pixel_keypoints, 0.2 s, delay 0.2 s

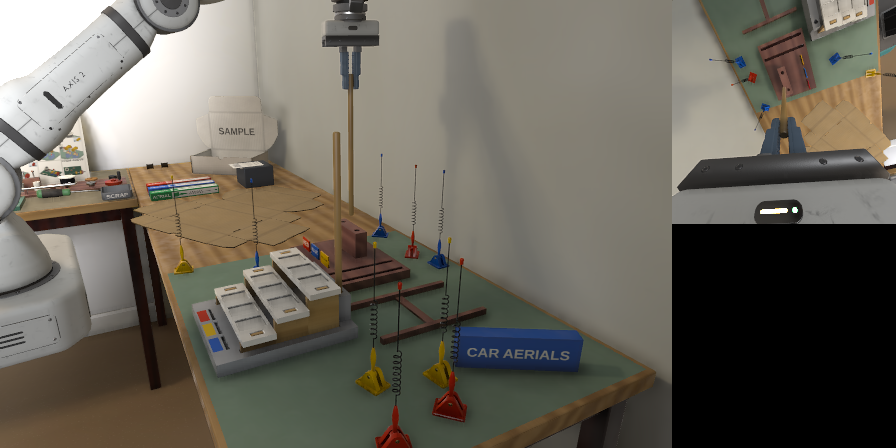R 31 -297 990, 2 95 33, -98 8 -18, 10. Base. Camera 431, -1 -95 -33

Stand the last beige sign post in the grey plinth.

R497188410503289413493290415 B500500500
